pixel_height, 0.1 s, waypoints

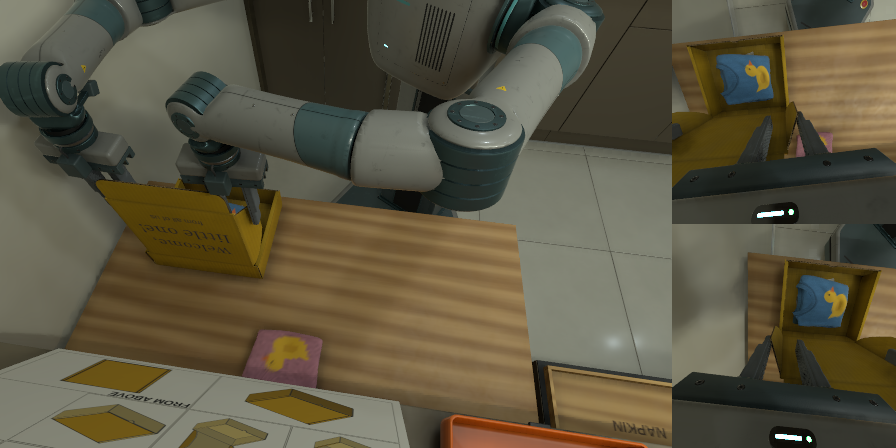R -401 613 430, 0 100 0, 98 0 -19, 44. L -174 613 396, 0 100 -1, 100 0 -9, 44. Base. Camera 835, 1 85 52, 100 -1 0

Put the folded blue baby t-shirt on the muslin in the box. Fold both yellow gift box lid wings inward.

R124199222500495499499 L242214222500506500499 B500500500
